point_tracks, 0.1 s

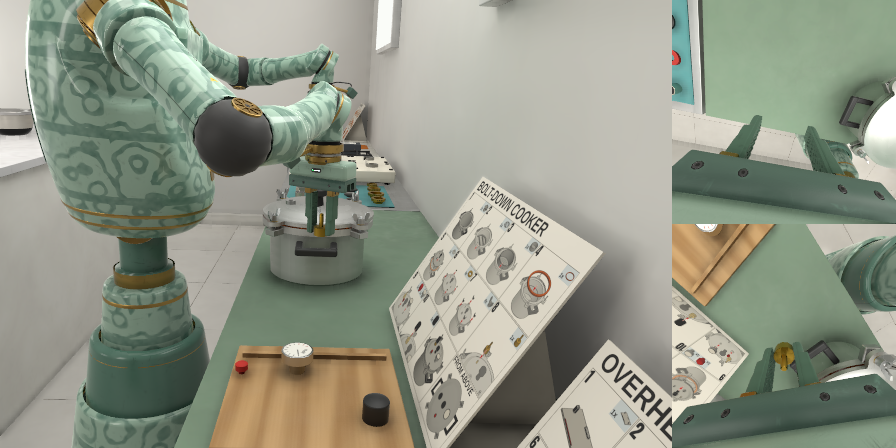R -27 5 948, -4 96 27, -89 -16 43, 26. L -45 -229 1444, -4 96 27, 1 27 -96, 60. Base. Camera 422, 4 -96 -27
0: (322.2, 159.9, 0.915)
1: (331.2, 227.9, 0.938)
2: (308.9, 223.9, 0.957)
10: (320.3, 95.4, 1.412)
11: (318.5, 141.8, 1.406)
12: (318.9, 138.4, 1.483)
base: (0.000, 0.000, 0.000)

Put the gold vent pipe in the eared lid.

0: (321.8, 147.5, 0.955)
1: (324.8, 211.5, 0.987)
2: (314.3, 210.9, 0.988)
10: (320.3, 95.3, 1.412)
11: (318.4, 141.8, 1.406)
12: (318.9, 138.4, 1.483)
